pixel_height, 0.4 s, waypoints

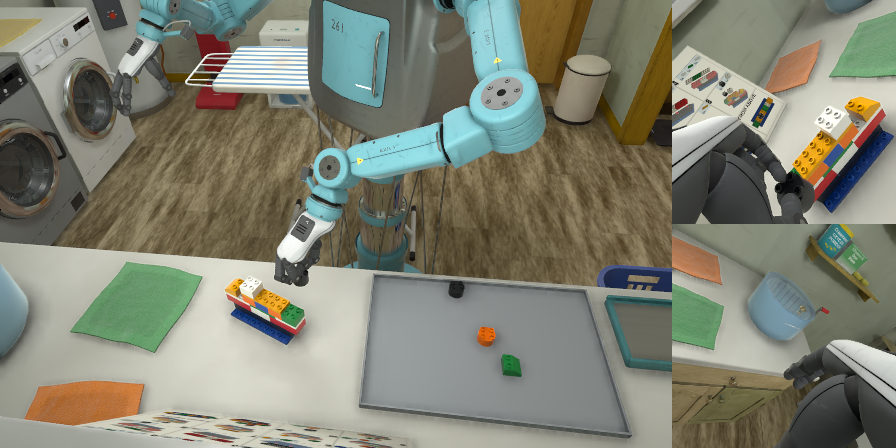R -457 511 993, 0 100 0, -73 0 -69, 96, tips 15 -12 123, 21 106 124, 4 106 125. L -97 670 584, 0 100 1, 66 -1 75, 8, tips 18 -30 107, 18 -61 108, 7 -45 63. Base. Camera 794, -3 68 73, 100 5 0

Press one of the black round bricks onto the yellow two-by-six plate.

R148100282500500500500 L270284121500485500492t500490495i502511494m500500500 B500500500
